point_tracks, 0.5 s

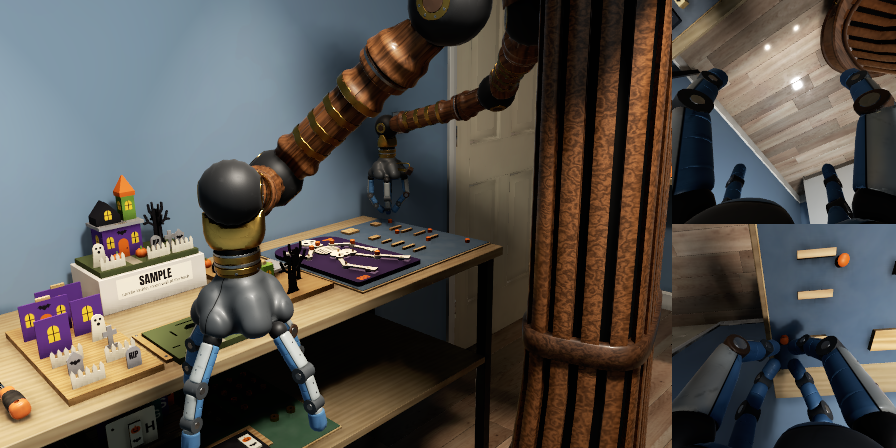R 183 -56 2116, 4 97 26, -99 1 13, 24, tips 0 -22 178, 22 0 179, 0 21 179, -21 -1 179. L -117 233 818, 4 97 26, 53 -24 81, 195, tips 0 110 179, 110 0 179, 0 -110 179, -110 0 179. Base. Camera 559, -4 -97 -26
0: (386.6, 173.1, 2.085)
1: (393.5, 206.9, 2.113)
2: (381.0, 207.0, 2.119)
3: (0.000, -0.022, 0.178)
4: (0.022, 0.000, 0.179)
5: (0.000, 0.021, 0.179)
6: (-0.021, -0.001, 0.179)
10: (241.4, 313.2, 0.787)
11: (295.5, 361.4, 0.906)
12: (191.2, 437.4, 0.731)
13: (0.000, 0.110, 0.179)
14: (0.110, 0.000, 0.179)
15: (0.000, -0.110, 0.179)
16: (-0.110, 0.000, 0.179)
base: (0.000, 0.000, 0.000)

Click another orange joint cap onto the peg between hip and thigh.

0: (387.7, 177.3, 2.082)
1: (394.7, 211.0, 2.110)
2: (382.0, 211.1, 2.115)
5: (0.000, 0.022, 0.179)
10: (241.4, 313.2, 0.787)
11: (295.4, 361.4, 0.906)
12: (191.2, 437.3, 0.731)
